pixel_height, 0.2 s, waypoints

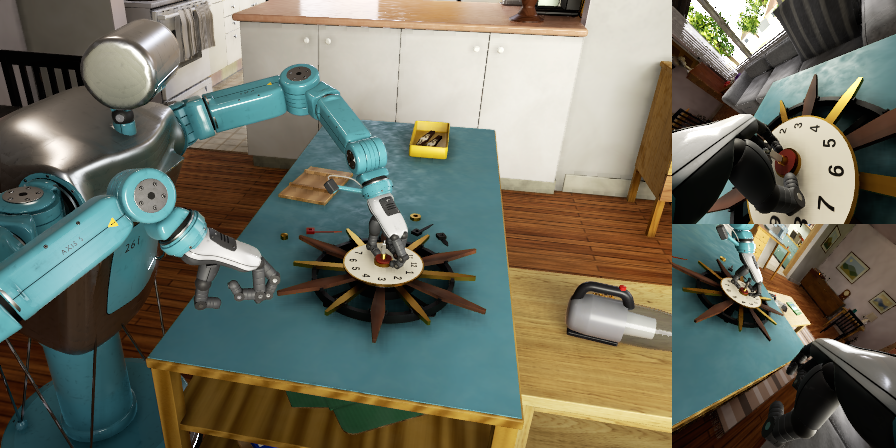R -136 492 673, 0 100 0, 97 0 22, 28, tips 16 17 107, 17 77 107, 6 44 74. L 107 611 992, -4 100 -2, -59 -1 81, 21, tips 17 -22 107, 17 -71 108, 6 -45 63. Base. Camera 655, 1 47 88, 100 -1 0

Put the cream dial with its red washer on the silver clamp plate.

R237306163500500500501t500500500i500500500m500500500 L384258054500500500502t500502500i500500500m500500500
